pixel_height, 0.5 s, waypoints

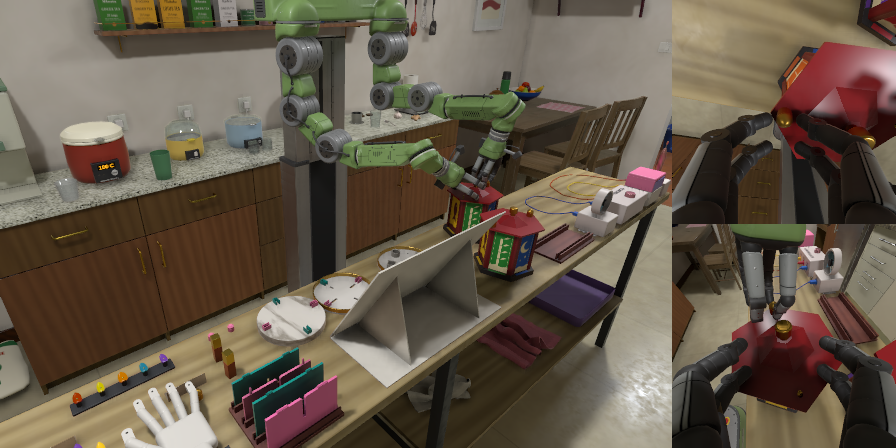R 426 528 1284, 72 57 41, 49 0 -87, 80, tips 18 -48 147, 18 48 147, -18 48 147, -18 -48 147. L 500 535 1366, -13 98 11, -66 0 -75, 26, tips 18 21 146, 18 -21 147, -18 -21 147, -18 21 146. Base. Camera 709, 0 46 89, 100 0 0

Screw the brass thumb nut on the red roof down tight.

R466187175500499501499t500500500i500500500m500502500r500499500 L482179173500500500475t500493500i500508500m500509500r500492500 B500500500
